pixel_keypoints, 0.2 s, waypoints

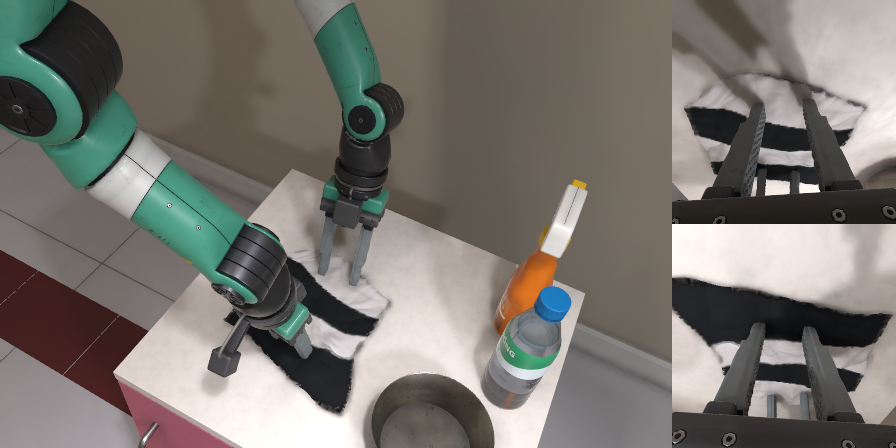R -59 150 799, 11 46 88, -80 -48 35, 36. L 5 67 879, -17 84 52, 93 30 -19, 36. Base. Camera 1451, 7 -67 -74

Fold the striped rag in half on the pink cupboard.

R435624504467687505440658500 L517464502517578504487562502 B500500500
